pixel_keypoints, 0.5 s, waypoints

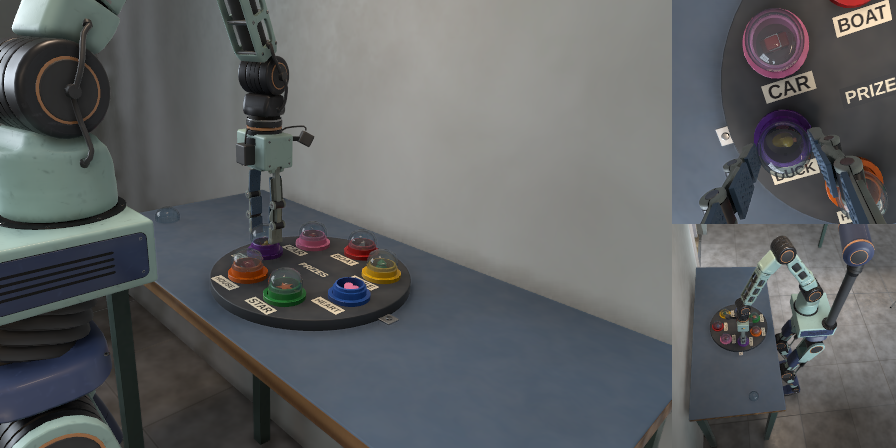R -134 6 1002, -4 94 34, 65 28 -71, 53. Base. Camera 412, 4 -94 -33

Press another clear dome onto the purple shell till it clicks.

R428416503421501498438514507 B500500500
